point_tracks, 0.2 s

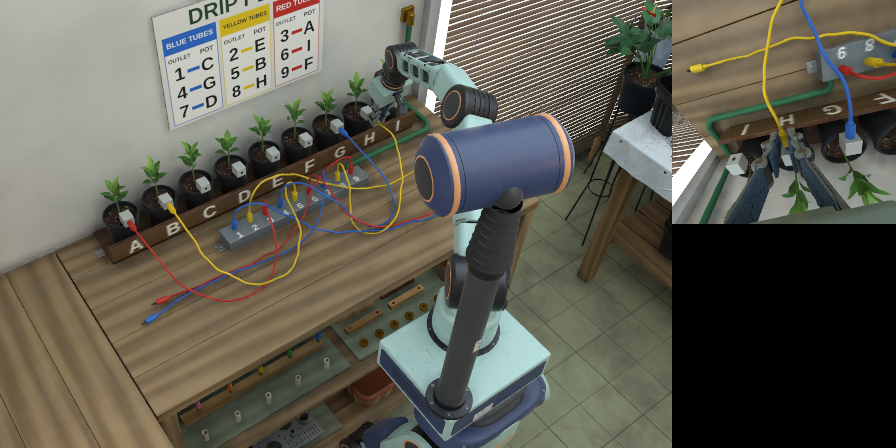R 115 -292 2114, -16 40 90, -82 45 -35, 13. Base. Camera 1486, 4 -68 -73
0: (386.3, 92.8, 2.005)
1: (381.5, 114.7, 2.119)
2: (372.0, 119.5, 2.108)
base: (0.000, 0.000, 0.000)

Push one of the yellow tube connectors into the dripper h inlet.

0: (383.8, 90.5, 2.011)
1: (378.2, 112.7, 2.124)
2: (370.6, 116.5, 2.115)
